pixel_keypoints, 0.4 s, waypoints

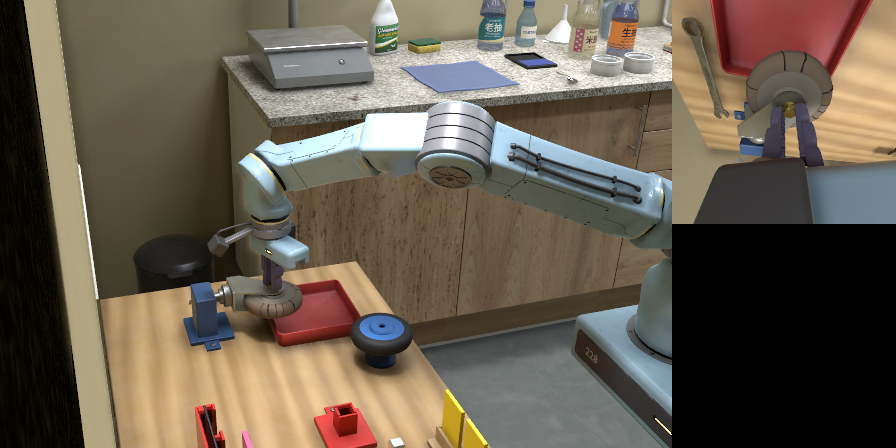R -110 92 1370, -3 90 44, 67 35 -66, 12. Base. Camera 795, 2 -89 -45

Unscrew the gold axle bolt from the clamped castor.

R431486497426581489439581506 B500500500
